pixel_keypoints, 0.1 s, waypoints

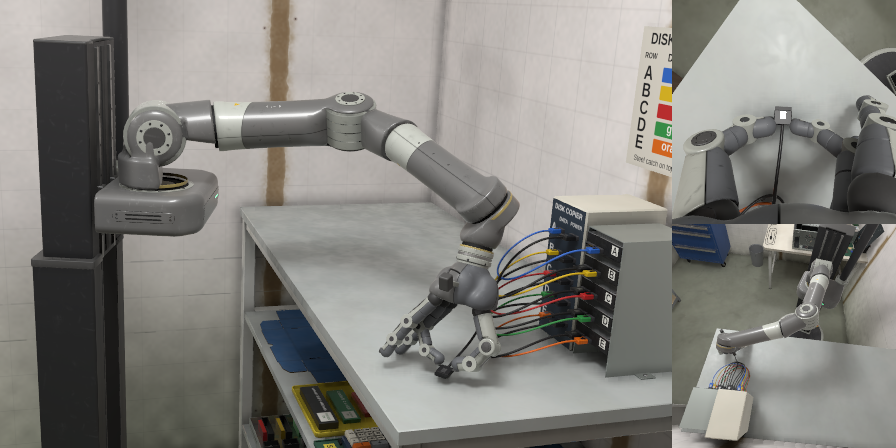R 186 238 1418, -26 97 -2, -80 -20 57, 16, tips 0 -22 158, 30 101 174, 0 17 160, -30 109 169. Base. Camera 613, 5 -97 -26

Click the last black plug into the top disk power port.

R634563492628671491616667482t500510495i500497502m500486493r500494504 B500500500
